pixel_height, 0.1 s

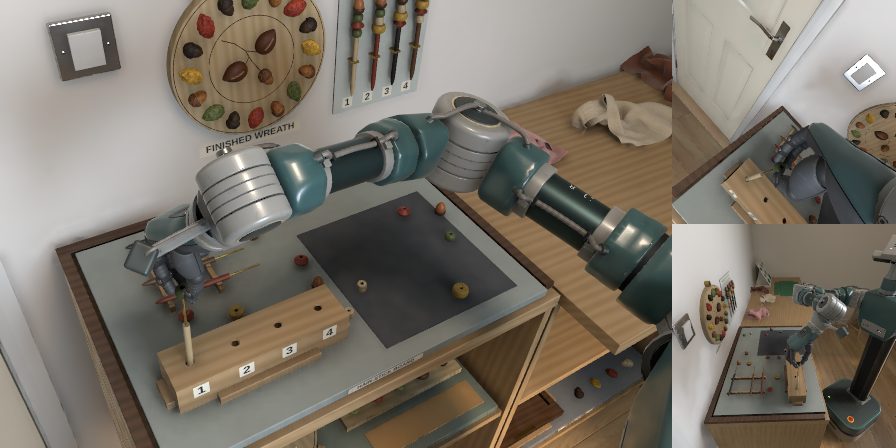R -150 574 516, 0 100 0, -72 0 69, 10, tips 15 34 124, 24 59 125, 6 59 125, -10 43 56, -22 42 51. Base. Camera 785, 3 67 74, 100 -5 0

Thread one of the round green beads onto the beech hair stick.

R183290204500500500490t501510497i499494498m500496498r500500500l501499501 B500500500
